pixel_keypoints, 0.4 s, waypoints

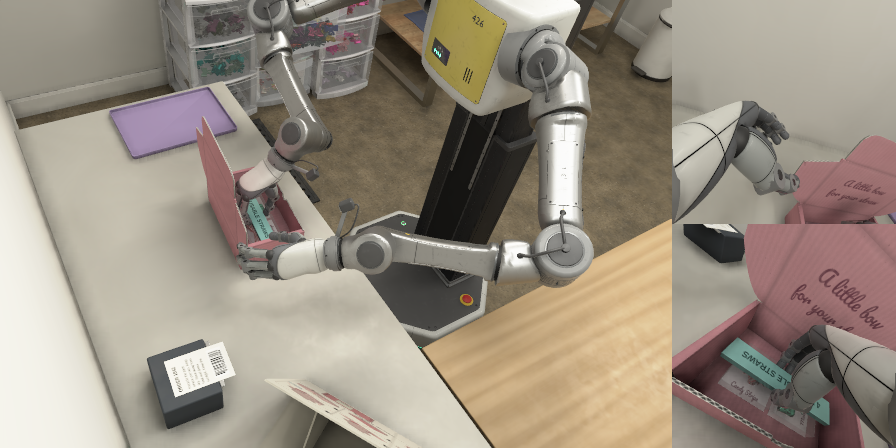R -191 -22 1395, -11 65 75, -88 28 -37, 32, tips 15 26 134, 25 74 135, 7 74 135, -11 74 131. L -150 37 1131, -67 -20 71, 72 -40 56, 58, tips 13 -14 134, 25 -87 136, 7 -88 135, -11 -88 132. Base. Camera 1095, 11 -65 -75

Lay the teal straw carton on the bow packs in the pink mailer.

R421432500431479501409489499t500499500i500501500m500501500r500501500 L461549500437516499408539501t500499500i500501500m500501500r500500500 B500500500
